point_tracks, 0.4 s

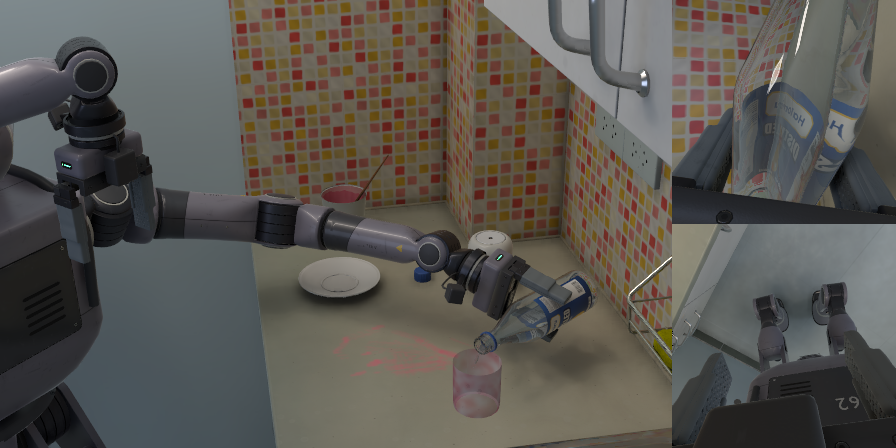R -272 12 1210, 4 90 43, -61 37 -70, 94. L 330 136 1505, 81 45 -38, -13 77 63, 68. Camera 889, -4 -90 -43
0: (96.9, 140.8, 1.158)
1: (146.2, 216.2, 1.250)
2: (74.4, 251.5, 1.170)
10: (484.4, 276.1, 1.551)
11: (545.6, 333.6, 1.532)
12: (561.1, 292.1, 1.477)

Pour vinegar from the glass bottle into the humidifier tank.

0: (96.2, 140.7, 1.158)
1: (145.6, 216.0, 1.250)
2: (73.8, 251.4, 1.170)
10: (483.9, 272.6, 1.547)
11: (547.6, 326.2, 1.526)
12: (559.8, 290.3, 1.476)
